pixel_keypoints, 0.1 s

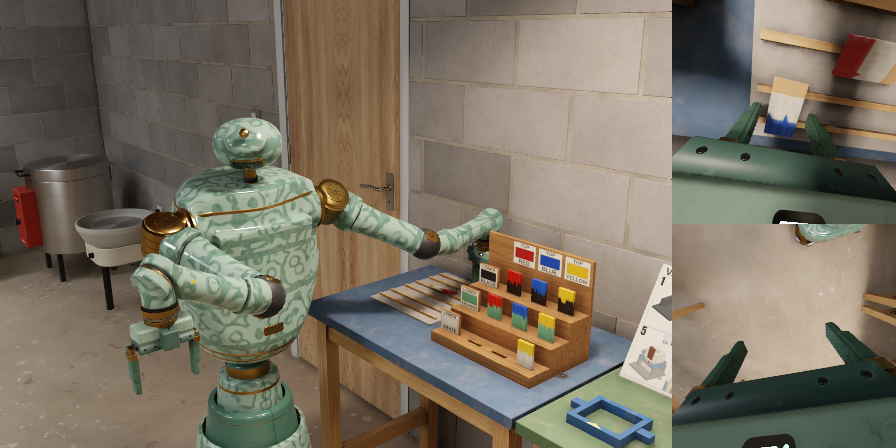R -331 300 1368, 3 96 29, 80 -19 57, 110. L 473 197 2240, -3 97 24, -53 -22 82, 63. Base. Camera 1663, -3 -96 -29

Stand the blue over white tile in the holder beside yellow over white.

R325643500 L648543502636591502654603502 B500500500
